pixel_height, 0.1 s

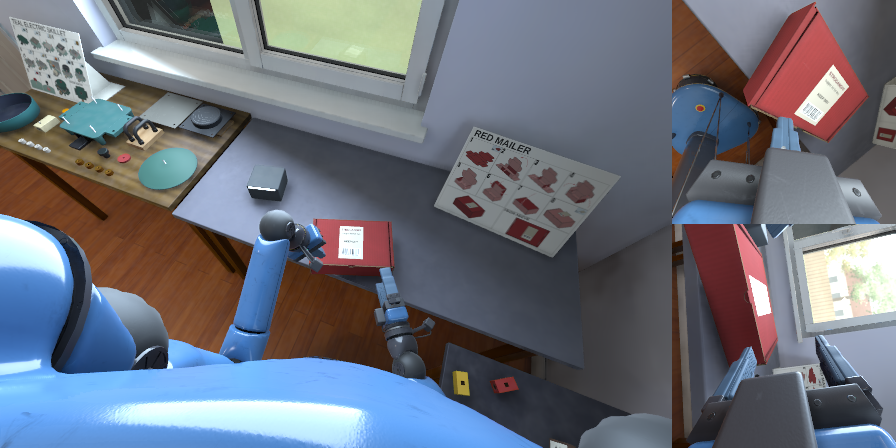R 131 738 278, -16 6 98, -1 -100 6, 85. L -46 728 358, 37 91 17, 83 -41 38, 0. Base. Head 12 58. Camera 868, 0 85 53, 100 0 0

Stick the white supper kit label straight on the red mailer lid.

R382279130 L309249165500500500540 B500500500
